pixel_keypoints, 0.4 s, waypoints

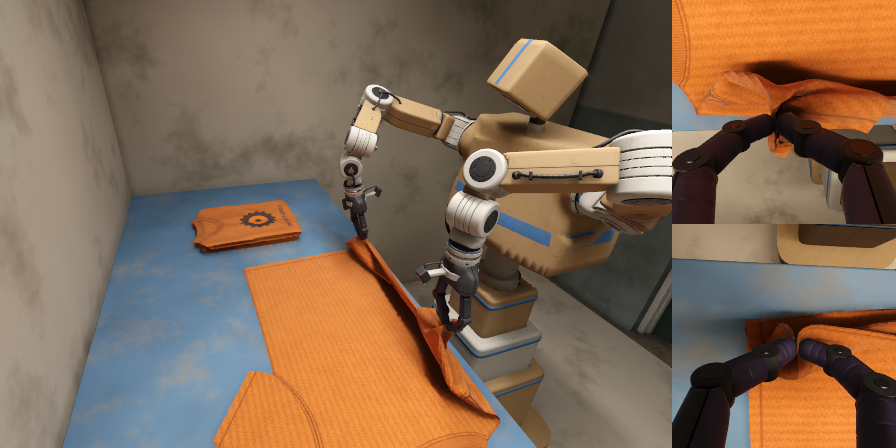R 76 30 1166, 14 84 53, 35 46 -82, 0, tips 0 1 143, 0 17 145. L 218 190 730, -5 88 47, -34 -46 82, 0, tips 0 2 144, 0 -13 145. Base. Camera 662, 4 -88 -47

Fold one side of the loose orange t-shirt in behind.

R508470496513517497515522496t500522485i500464480 L594595495575664489580675489t500477485i500535479 B500500500
